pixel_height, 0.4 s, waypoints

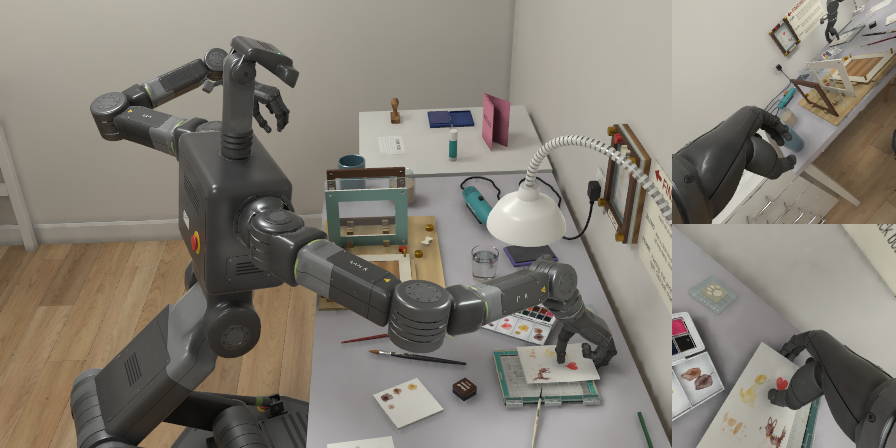R 423 1095 1216, -14 99 0, 99 14 1, 53, tips 15 13 125, 24 81 126, 6 81 125, -10 40 66, -21 39 59. L -214 900 1953, 28 96 -10, -90 29 33, 22, tips 15 -28 124, 24 -65 125, 6 -65 125, -10 -41 66, -21 -39 60. Base. Camera 1117, -3 53 85, 100 5 0

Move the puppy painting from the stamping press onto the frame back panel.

R576356027500500481475t501517498i499491499m500491498r500500496l501500497 L273126217500500500501t500500500i500500500m500500500r500500500l499500500
